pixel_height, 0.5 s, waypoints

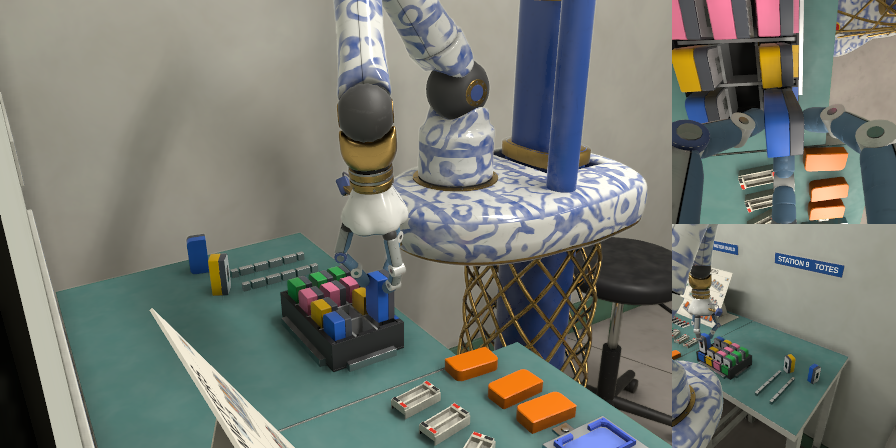R 45 437 847, 6 99 11, 100 -6 -7, 29, tips 0 -23 146, 21 11 146, -19 11 146. Base. Camera 553, -2 38 92, 100 4 0

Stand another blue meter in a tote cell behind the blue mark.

R379300076500500500485t500513494i486490493m512492494 B500500500
